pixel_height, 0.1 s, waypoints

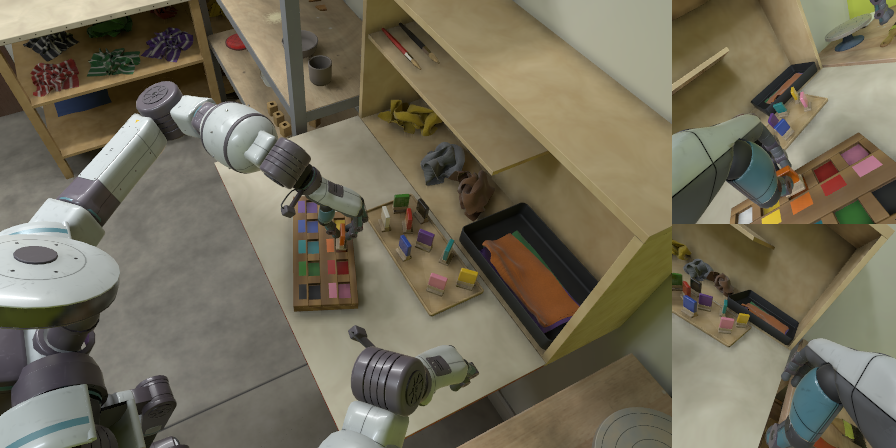R 167 940 339, 0 100 0, 90 0 43, 74, tips 21 10 153, 30 105 154, 5 106 155. L 10 1000 738, 0 100 0, -100 0 -7, 8, tips 22 -46 152, 30 -74 154, 6 -76 154. Base. Camera 1088, 0 80 61, 100 0 0

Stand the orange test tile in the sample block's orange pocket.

R429386148501500499501t500500500i500500500m500500500 L341232086500497500492t501493498i500504498m500501500 B500500500
